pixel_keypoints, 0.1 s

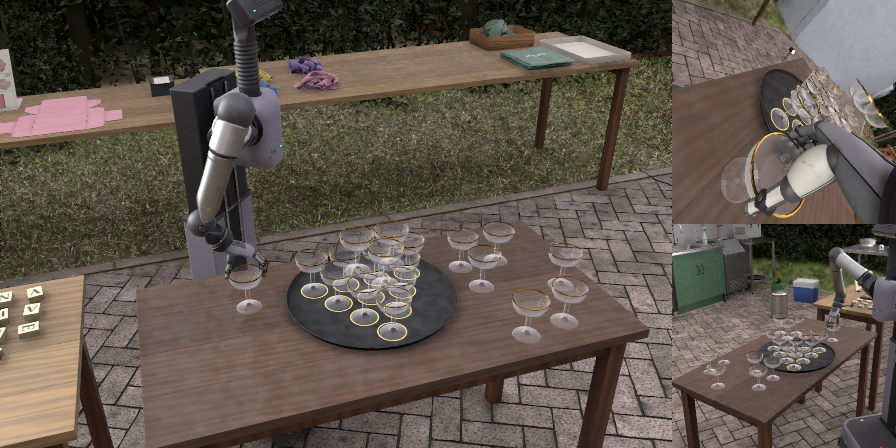R -241 130 1749, 2 88 48, 96 -16 24, 81, tips 13 -10 103, 18 82 105, 3 84 105, -11 82 102. Base. Camera 1055, -3 -88 -48

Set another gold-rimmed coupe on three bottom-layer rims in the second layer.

R404507497393570498425561496t499530503i499484502m500490500r501494501 B500500500
